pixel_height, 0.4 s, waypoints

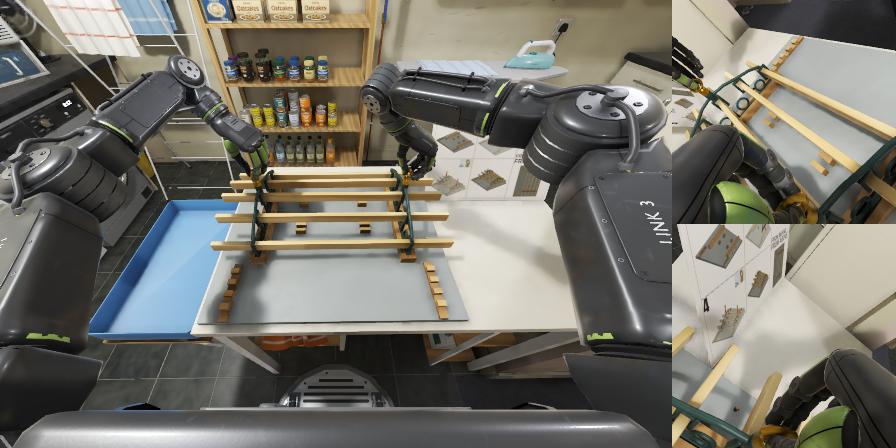R 189 354 477, 0 100 1, 100 0 3, 3, tips 14 37 124, 22 54 125, 5 58 126, -13 51 121, -28 53 110. L -211 354 465, 2 100 -1, -95 2 32, 3, tips 17 -39 124, 22 -59 126, 4 -56 125, -13 -51 122, -27 -53 109. Base. Head 0 50. Camera 545, 0 77 64, 100 0 0

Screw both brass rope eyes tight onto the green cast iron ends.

R409164207500450500520t502490500i499512500m500509499r500515500l499515500 L250167206499450503521t499512500i500491499m500491501r500487500l500487500 B500500500
